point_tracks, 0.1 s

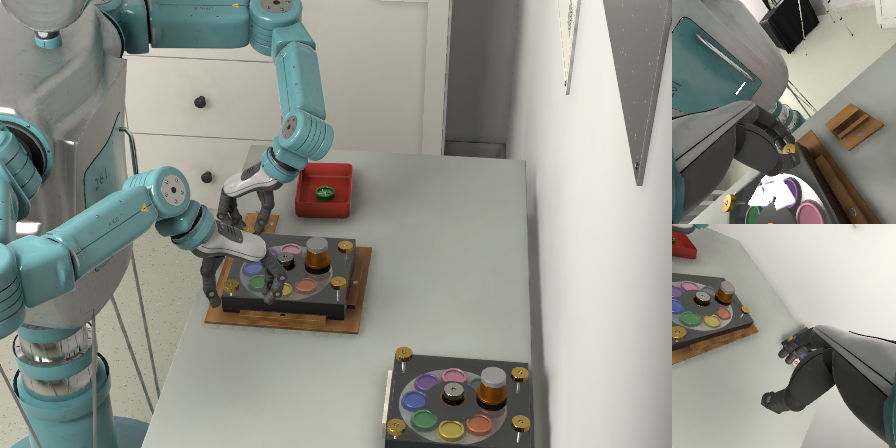R -134 101 1592, 0 82 57, 98 -12 18, 60, tips 15 10 124, 24 84 125, 7 84 125. L -149 5 1915, 0 83 56, 99 6 -10, 15, tips 17 -31 124, 24 -60 125, 7 -62 125. Base. Camera 1150, -1 -82 -57
0: (236.3, 224.9, 1.524)
1: (212.8, 298.2, 1.585)
2: (268.3, 290.6, 1.599)
3: (0.015, 0.010, 0.124)
4: (0.024, 0.084, 0.125)
5: (0.007, 0.084, 0.125)
10: (244.6, 165.6, 1.848)
11: (257.9, 226.5, 1.913)
12: (237.8, 225.2, 1.917)
13: (0.017, -0.031, 0.124)
14: (0.024, -0.060, 0.125)
15: (0.007, -0.062, 0.125)
base: (0.000, 0.000, 0.000)

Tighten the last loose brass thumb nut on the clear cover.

0: (236.2, 225.3, 1.524)
1: (212.7, 298.5, 1.585)
2: (268.3, 290.9, 1.599)
4: (0.024, 0.085, 0.125)
10: (244.6, 165.7, 1.848)
11: (257.4, 226.5, 1.913)
12: (238.2, 225.3, 1.916)
